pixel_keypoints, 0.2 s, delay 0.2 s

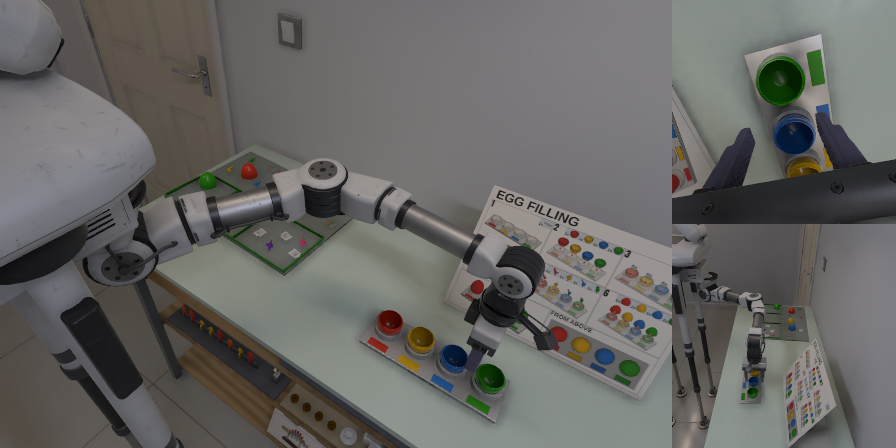R 273 244 766, -4 76 65, -57 52 -64, 65. Base. Camera 761, 5 -76 -65

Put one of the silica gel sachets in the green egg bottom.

R597574583592619562578647588 B500500500
